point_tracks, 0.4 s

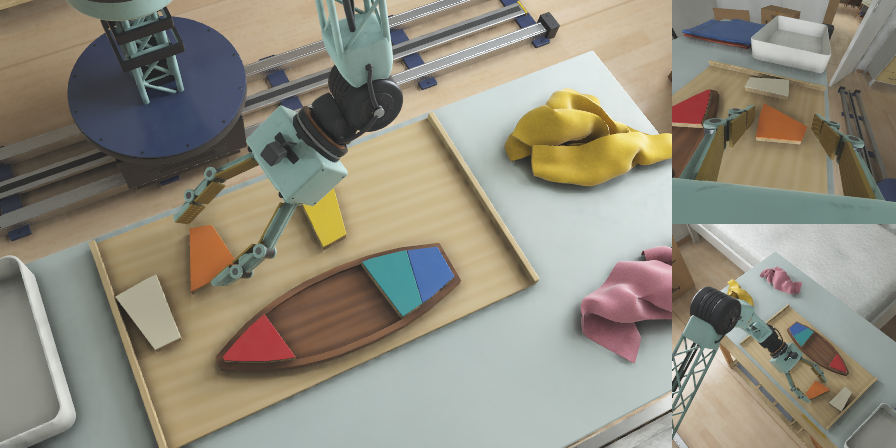R -199 31 1049, -71 64 31, -54 -77 35, 113. Camera 1804, 4 -44 -89
0: (258.4, 192.6, 1.012)
1: (226.6, 277.5, 1.026)
2: (186.2, 210.6, 1.073)

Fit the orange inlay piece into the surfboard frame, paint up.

0: (258.1, 193.0, 1.014)
1: (222.0, 270.2, 1.033)
2: (190.4, 218.1, 1.070)
